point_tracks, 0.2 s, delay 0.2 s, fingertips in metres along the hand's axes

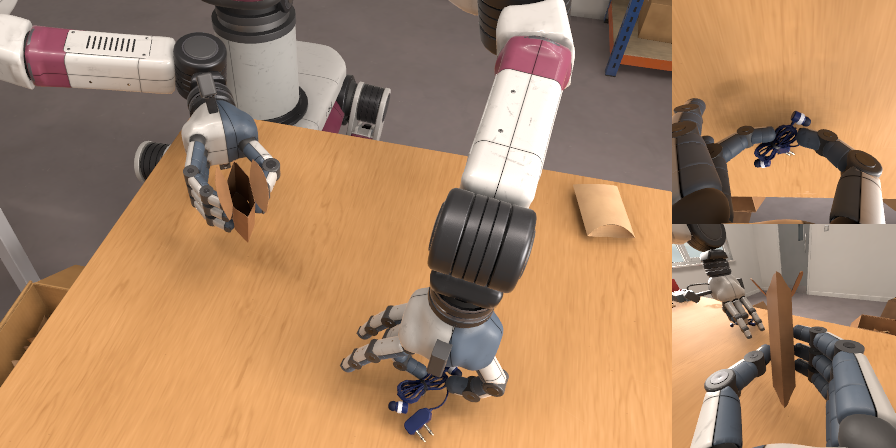R -113 -23 740, 30 81 -50, -95 23 -21, 20, tips 0 -20 145, 23 18 146, 0 18 146, -23 17 146. L 105 169 681, -5 67 74, 91 34 -24, 21, tips 0 22 129, 23 -90 138, 0 -16 131, -23 -90 138. Camera 643, 0 -68 -73
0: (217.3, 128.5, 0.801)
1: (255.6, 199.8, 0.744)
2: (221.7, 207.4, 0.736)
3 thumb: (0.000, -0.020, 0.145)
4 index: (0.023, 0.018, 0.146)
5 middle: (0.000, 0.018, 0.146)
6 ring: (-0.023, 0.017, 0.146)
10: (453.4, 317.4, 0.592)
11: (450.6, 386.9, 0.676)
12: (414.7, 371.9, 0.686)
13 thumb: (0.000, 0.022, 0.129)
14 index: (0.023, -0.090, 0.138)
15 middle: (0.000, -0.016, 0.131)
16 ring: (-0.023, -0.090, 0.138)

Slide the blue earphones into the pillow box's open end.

0: (217.4, 128.5, 0.801)
1: (249.6, 201.3, 0.743)
2: (228.0, 206.1, 0.738)
3 thumb: (0.000, -0.014, 0.143)
4 index: (0.023, 0.013, 0.145)
5 middle: (0.000, 0.014, 0.146)
6 ring: (-0.023, 0.014, 0.145)
10: (453.2, 317.6, 0.593)
11: (443.6, 384.2, 0.679)
12: (421.2, 374.8, 0.685)
13 thumb: (0.000, 0.020, 0.128)
15 middle: (0.000, -0.013, 0.129)
16 ring: (-0.023, -0.091, 0.138)
